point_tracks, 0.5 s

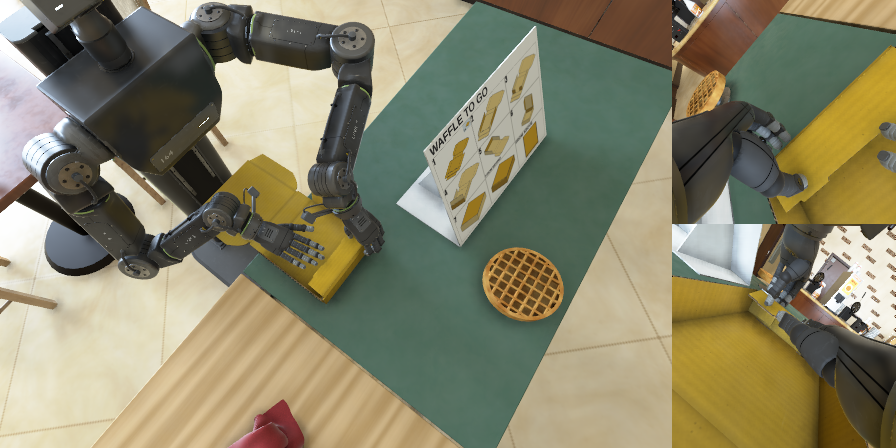R -92 55 872, 45 41 79, 79 22 -57, 31, tips 55 80 66, 23 120 82, 4 129 86, -15 122 82, -33 103 71. L 54 44 823, 1 35 94, -74 -63 24, 40, tips 13 -13 105, 18 -66 105, 3 -65 105, -11 -66 102, -23 -68 92. Base. Camera 826, -8 -41 -91
0: (268.6, 225.5, 0.777)
1: (290.3, 242.6, 0.886)
2: (305.5, 248.0, 0.857)
3: (0.055, 0.080, 0.066)
4: (0.023, 0.120, 0.082)
5: (0.004, 0.129, 0.086)
6: (-0.015, 0.122, 0.082)
7: (-0.033, 0.103, 0.071)
10: (361.5, 224.2, 0.710)
11: (348.7, 233.7, 0.830)
12: (368.1, 250.3, 0.815)
13: (0.013, -0.013, 0.105)
14: (0.018, -0.066, 0.105)
15: (0.003, -0.065, 0.105)
16: (-0.011, -0.066, 0.102)
17: (-0.023, -0.068, 0.092)
base: (0.000, 0.000, 0.000)

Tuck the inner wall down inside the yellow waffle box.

0: (262.9, 263.3, 0.691)
1: (289.2, 274.9, 0.801)
2: (305.8, 282.4, 0.771)
5: (0.004, 0.128, 0.086)
6: (-0.015, 0.121, 0.083)
10: (359.2, 224.2, 0.724)
11: (348.4, 235.3, 0.844)
12: (367.3, 251.1, 0.827)
13: (0.012, -0.014, 0.105)
14: (0.018, -0.065, 0.105)
15: (0.004, -0.065, 0.105)
